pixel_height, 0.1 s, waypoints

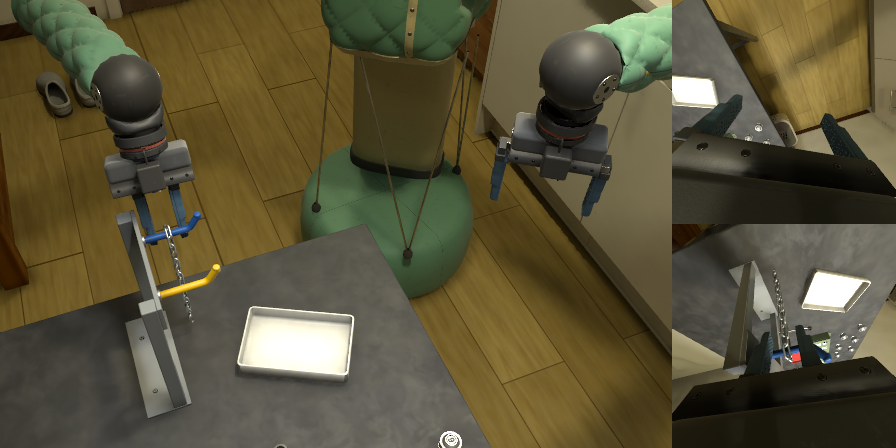R -240 781 675, 15 91 -39, 95 -3 31, 32. L 274 710 673, 0 100 0, 97 0 -25, 110. Camera 996, 0 75 66, 100 0 0

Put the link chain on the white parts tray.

R167231215501500500468 L540196286
